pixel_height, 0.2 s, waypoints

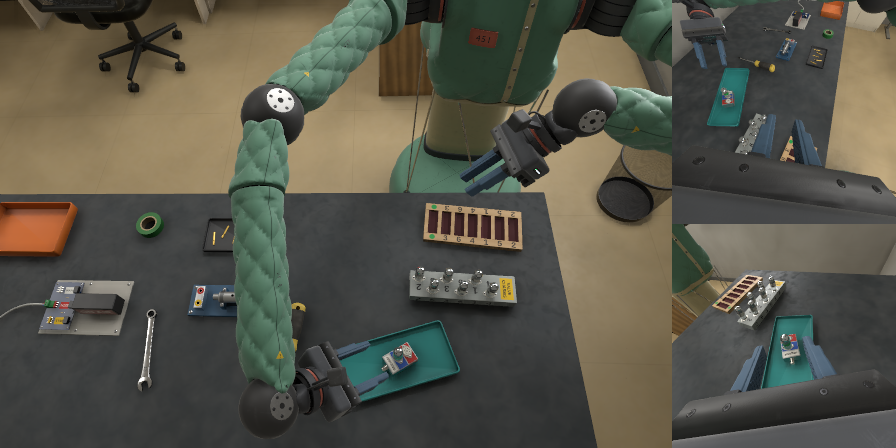R -3 822 179, 73 54 41, 49 0 -87, 52. L 188 692 464, -74 65 -18, -12 14 98, 24. Camera 954, -7 87 49, 100 8 0

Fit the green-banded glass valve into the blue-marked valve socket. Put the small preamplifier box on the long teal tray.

done
